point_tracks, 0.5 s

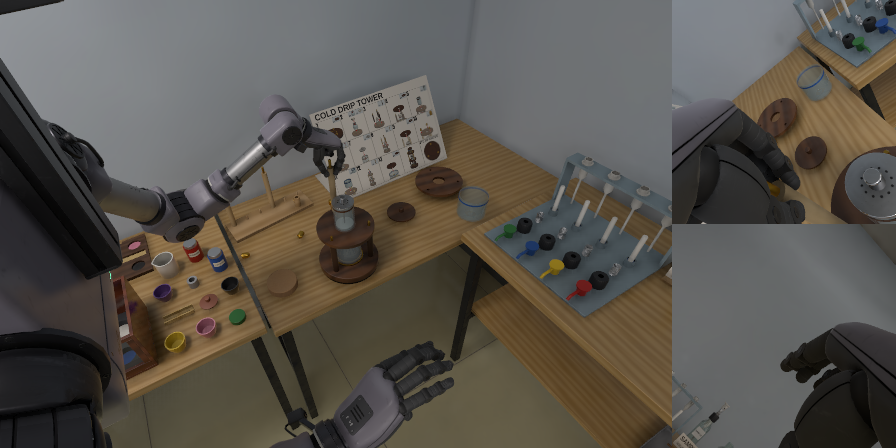R 121 237 588, 84 7 53, 26 -92 -30, 96, tips 15 -12 123, 26 105 124, 5 106 125, -16 106 122, -40 102 103. L -14 -140 1055, 10 71 70, -88 39 -28, 9, tips 15 -35 124, 21 -58 125, 5 -60 125, -12 -43 56, -28 -40 51. Base. Camera 925, -10 -72 -69
0: (350.3, 396.6, 0.524)
1: (404.7, 413.4, 0.605)
2: (430.3, 351.1, 0.570)
3: (0.015, -0.012, 0.123)
4: (0.026, 0.105, 0.124)
5: (0.005, 0.106, 0.125)
6: (-0.016, 0.106, 0.122)
7: (-0.040, 0.102, 0.103)
10: (324.6, 130.7, 0.971)
11: (324.9, 172.1, 1.051)
12: (334.5, 168.3, 1.059)
13: (0.015, -0.035, 0.124)
14: (0.021, -0.058, 0.125)
15: (0.005, -0.060, 0.125)
16: (-0.012, -0.043, 0.056)
17: (-0.028, -0.040, 0.051)
base: (0.000, 0.000, 0.000)

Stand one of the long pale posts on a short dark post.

0: (350.4, 396.4, 0.524)
1: (404.6, 413.1, 0.605)
2: (430.4, 351.0, 0.570)
10: (325.0, 133.9, 0.977)
11: (326.7, 174.2, 1.058)
12: (333.3, 171.5, 1.064)
13: (0.015, -0.040, 0.123)
14: (0.021, -0.056, 0.125)
15: (0.005, -0.057, 0.124)
17: (-0.027, -0.040, 0.052)
